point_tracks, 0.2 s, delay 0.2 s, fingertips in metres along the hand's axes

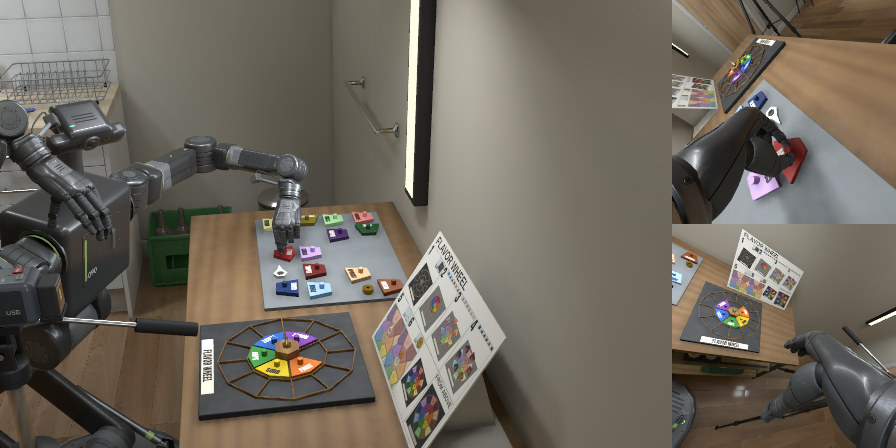R -476 4 1410, 1 90 44, 96 11 -25, 96, tips 15 -12 123, 21 106 124, 4 106 125, -13 107 122, -28 104 102. L -149 65 2104, 1 90 43, 13 -43 90, 2, tips 15 -34 124, 16 -57 125, 6 -44 65, -10 -41 58, -22 -40 53. Base. Camera 997, -1 -90 -43
0: (68.4, 164.7, 1.358)
1: (51.7, 221.4, 1.425)
2: (106.4, 228.6, 1.395)
3 thumb: (0.015, -0.012, 0.123)
4 index: (0.021, 0.106, 0.124)
5 middle: (0.004, 0.106, 0.125)
6 ring: (-0.013, 0.107, 0.122)
7 little: (-0.028, 0.104, 0.102)
10: (279.6, 207.1, 2.053)
11: (282.1, 244.9, 2.114)
12: (280.6, 248.4, 2.094)
13 thumb: (0.015, -0.034, 0.124)
14 index: (0.016, -0.057, 0.125)
15 middle: (0.006, -0.044, 0.065)
16 ring: (-0.010, -0.041, 0.058)
17 little: (-0.022, -0.040, 0.053)
base: (0.000, 0.000, 0.000)

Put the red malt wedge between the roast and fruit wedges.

0: (68.5, 164.7, 1.358)
1: (51.7, 221.5, 1.425)
2: (106.5, 228.7, 1.395)
10: (279.5, 195.5, 2.025)
11: (282.0, 234.3, 2.085)
12: (280.6, 237.5, 2.067)
13 thumb: (0.016, -0.045, 0.121)
14 index: (0.018, -0.047, 0.122)
15 middle: (0.006, -0.045, 0.063)
16 ring: (-0.010, -0.042, 0.056)
17 little: (-0.022, -0.041, 0.051)
